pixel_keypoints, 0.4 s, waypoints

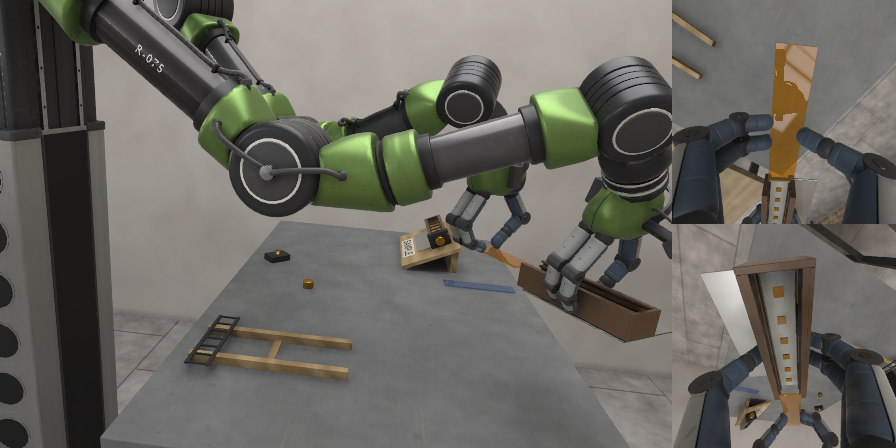R 297 83 592, -17 86 47, -91 4 -41, 38, tips 0 -26 145, 12 29 146, -12 29 146. L 224 37 739, -8 96 27, 91 -4 41, 22, tips 0 21 129, 12 -19 130, -12 -19 131. Base. Camera 408, 7 -96 -27

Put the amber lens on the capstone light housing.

R788468499756596494731602505t500529487i500475492m500478494 L663418489656536485642538493t500491496i500506497m500507497 B500500500
